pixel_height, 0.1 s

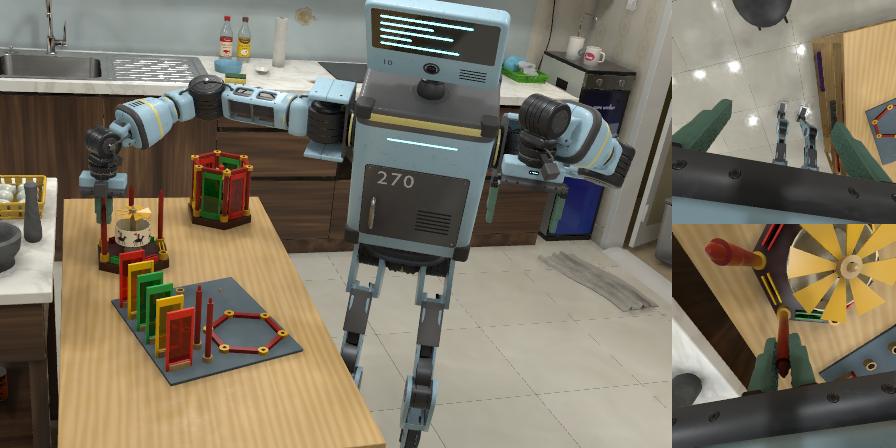R -507 877 1862, 0 100 0, 100 0 9, 13. L 421 566 1380, 0 100 0, -99 0 15, 110. Base. Camera 1025, 5 41 91, 99 -11 0

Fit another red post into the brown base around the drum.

R103217148500500500517 B500500500
